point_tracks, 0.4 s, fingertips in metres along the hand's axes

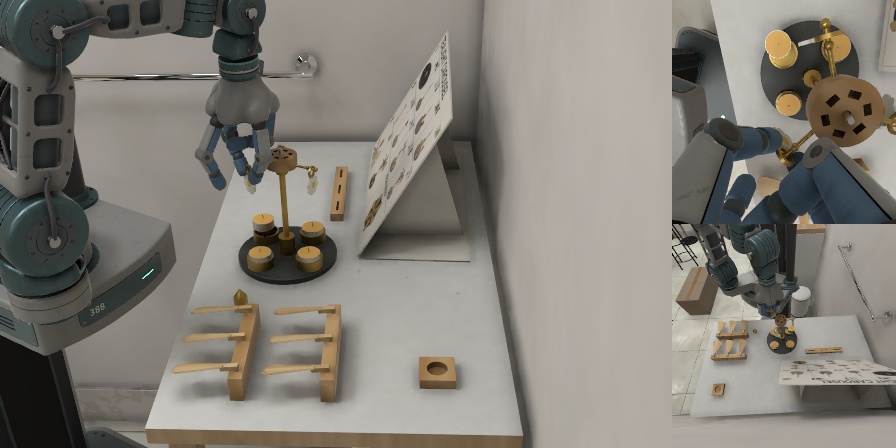R -138 -86 1343, 3 86 52, 58 40 -70, 13, tips 0 -15 157, -23 0 98, 0 16 158, -51 0 158. Base. Camera 803, -3 -86 -52
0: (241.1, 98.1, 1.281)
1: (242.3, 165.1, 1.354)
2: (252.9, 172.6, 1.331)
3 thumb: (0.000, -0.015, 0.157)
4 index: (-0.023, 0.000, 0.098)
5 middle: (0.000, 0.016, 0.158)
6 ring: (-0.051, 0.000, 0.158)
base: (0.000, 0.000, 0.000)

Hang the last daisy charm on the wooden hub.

0: (244.7, 99.5, 1.286)
1: (247.9, 167.6, 1.355)
2: (254.3, 172.1, 1.340)
3 thumb: (0.000, -0.009, 0.154)
5 middle: (0.000, 0.005, 0.153)
6 ring: (-0.052, 0.000, 0.158)
